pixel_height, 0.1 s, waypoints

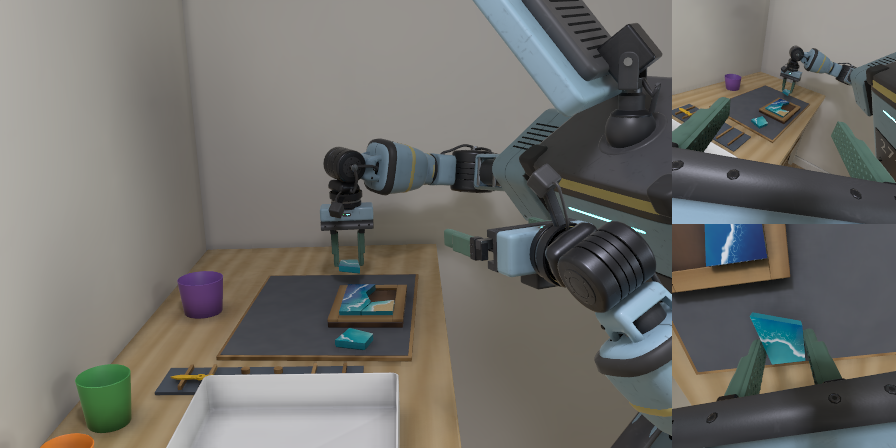R 1 504 1608, 0 100 0, -100 0 2, 41. L 184 268 938, -35 7 94, 94 2 35, 110. Base. Camera 567, -1 25 97, 100 5 0

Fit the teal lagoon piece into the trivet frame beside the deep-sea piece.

R352257071500525500496 L494232299 B500500500
